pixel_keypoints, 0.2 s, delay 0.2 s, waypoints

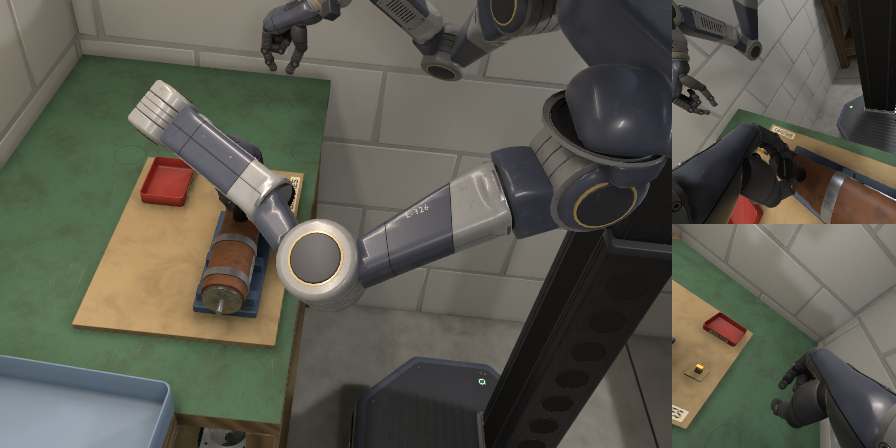R -102 -296 1192, -13 70 70, -98 -19 1, 6, tips 15 32 125, 16 62 125, 6 44 75, -10 40 66, -21 39 59. L -155 -43 1026, -8 72 69, -63 51 -59, 22, tips 15 -28 124, 24 -65 125, 6 -65 124, -10 -40 64, -21 -39 58. Base. Camera 1685, 8 -71 -70

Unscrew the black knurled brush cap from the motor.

R450174500452266500438262500t500500500i500501500m500500500r500500500l500500500 L402369499405468503403452496t504470488i498515495m499513495r500500496l501499496 B500500500
